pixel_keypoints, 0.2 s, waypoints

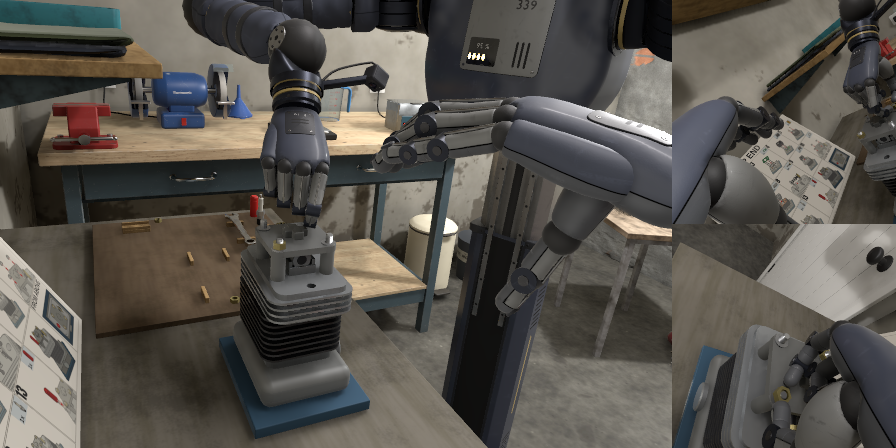R -36 0 619, -8 93 36, 12 36 -92, 6, tips 18 33 106, 18 63 106, 7 45 63, -10 41 56, -22 41 52. L 82 0 344, -57 53 63, 55 81 -18, 96, tips 15 12 123, 21 -106 124, 4 -107 125, -13 -107 121, -28 -103 103. Base. Camera 1286, 7 -93 -36

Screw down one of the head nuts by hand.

R475354498463494501474508501t500500500i500501502m500499501r500500501l501501499 L782322500t500499501i500500500m500501500l500499499 B500500500
